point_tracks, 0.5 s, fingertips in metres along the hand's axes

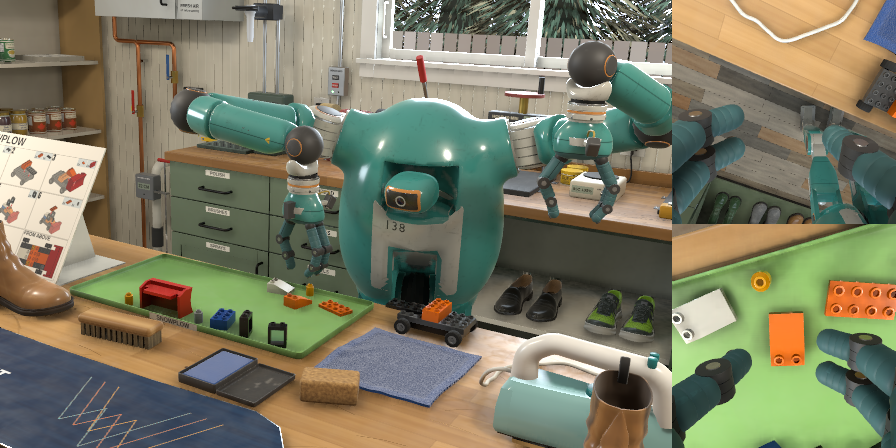R -66 80 1442, -3 96 27, 75 20 -63, 41, tips 0 -29 146, 12 29 146, -12 28 146. L 392 -22 1222, -3 97 26, -99 -7 15, 49, tips 0 33 146, 12 -33 147, -12 -33 147. Base. Camera 541, 4 -96 -26
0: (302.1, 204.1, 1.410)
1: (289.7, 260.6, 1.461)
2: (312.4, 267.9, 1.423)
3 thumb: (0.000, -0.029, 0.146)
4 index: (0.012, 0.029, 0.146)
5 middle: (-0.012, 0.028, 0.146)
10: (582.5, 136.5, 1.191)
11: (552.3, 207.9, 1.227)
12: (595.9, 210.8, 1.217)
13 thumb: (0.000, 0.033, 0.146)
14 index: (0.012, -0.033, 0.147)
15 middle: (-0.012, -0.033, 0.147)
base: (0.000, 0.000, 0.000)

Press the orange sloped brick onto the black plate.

0: (297.3, 231.5, 1.410)
1: (285.3, 287.0, 1.462)
2: (307.6, 295.1, 1.423)
3 thumb: (0.000, -0.030, 0.146)
4 index: (0.012, 0.028, 0.146)
10: (582.5, 136.8, 1.191)
11: (560.4, 208.7, 1.225)
12: (587.6, 210.5, 1.219)
13 thumb: (0.000, 0.018, 0.144)
14 index: (0.012, -0.019, 0.146)
15 middle: (-0.012, -0.019, 0.146)
